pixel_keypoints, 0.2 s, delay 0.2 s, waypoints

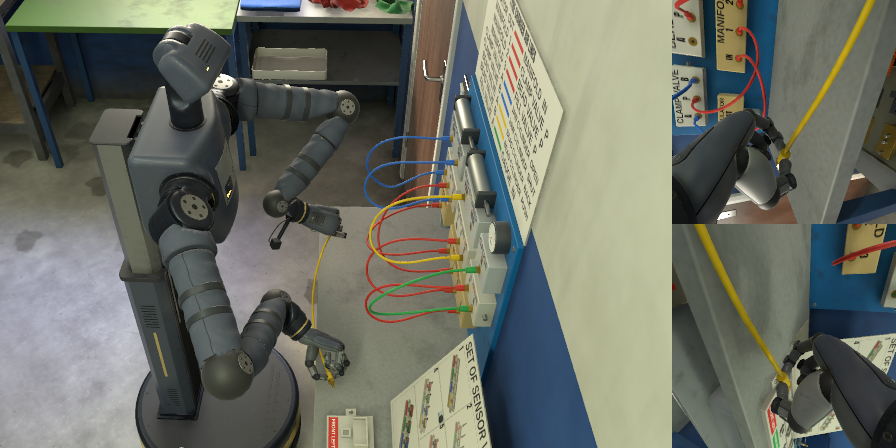R -11 363 1561, 14 99 -1, 96 -13 25, 2, tips 18 34 106, 20 58 108, 6 44 62, -10 42 56, -22 41 50. L -6 22 1913, 30 18 94, -91 -24 34, 2, tips 18 -34 106, 19 -58 108, 6 -45 62, -10 -42 56, -22 -41 51. Base. Camera 2197, 1 -73 -68

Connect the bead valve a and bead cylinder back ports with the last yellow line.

R486644509494721507500718507t501509495i500491495m500501500r499501500l500500500 L483492494499508490504510491t501492495i501509495m500500500r500500500l501500501 B500500500
